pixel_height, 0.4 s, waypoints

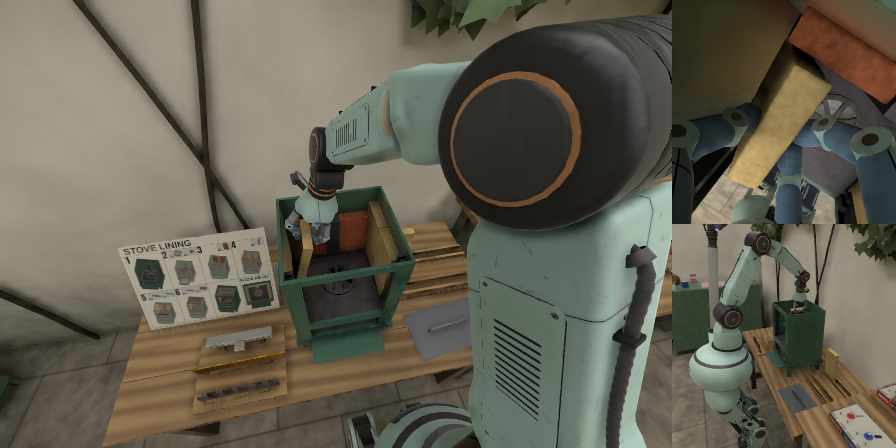R -68 504 399, -25 97 -2, 95 25 19, 17, tips 0 -26 147, 7 10 143, -8 9 143. Base. Head -10 49. Camera 875, 0 76 65, 100 0 0

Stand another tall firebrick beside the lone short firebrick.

R307234371499500504518t500494499i515505502m487505502 B500499500 E499500
